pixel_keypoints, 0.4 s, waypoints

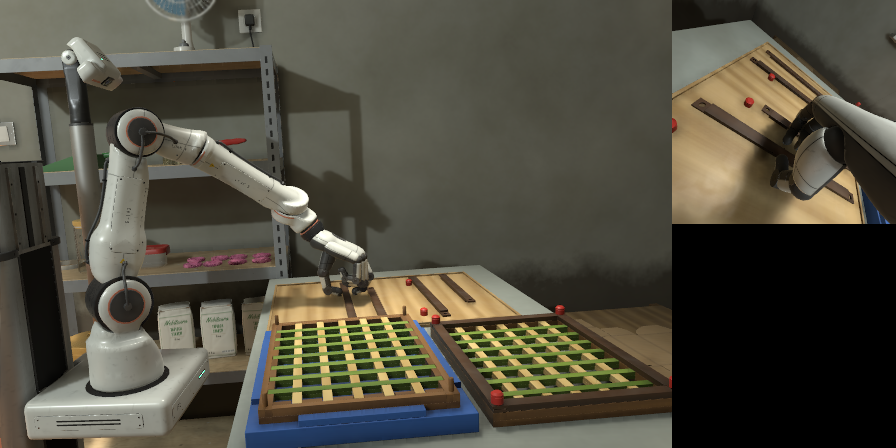R 31 194 1426, 6 99 14, 100 -7 4, 10, tips 24 44 154, 25 89 157, 9 62 105, -14 57 94, -30 55 84. Base. Camera 1171, -6 -99 -14

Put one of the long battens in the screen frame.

R508546501507611501515611501t500501500i500498500m500500500r500500500l500500499 B500500500
